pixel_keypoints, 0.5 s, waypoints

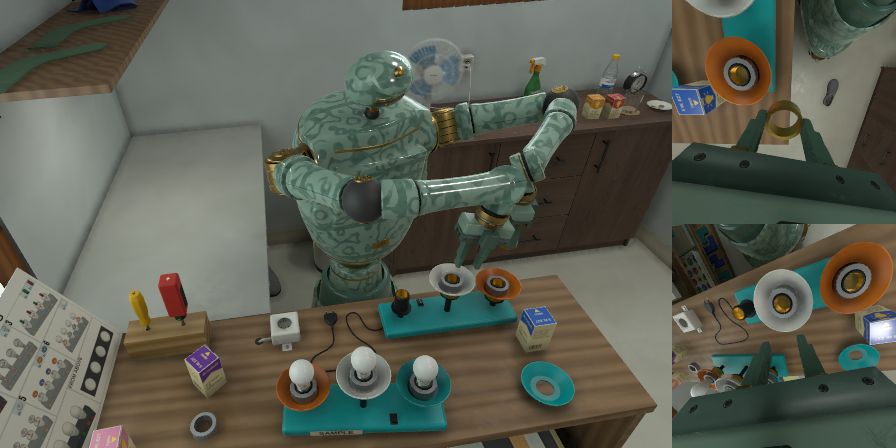R 304 88 1048, -19 79 58, 98 11 18, 36. L 449 34 1183, 3 79 61, 6 -61 79, 47. Base. Camera 949, -3 -79 -61

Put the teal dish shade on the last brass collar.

R667508486644584447651578470 L641448495626496492641515501 B500500500
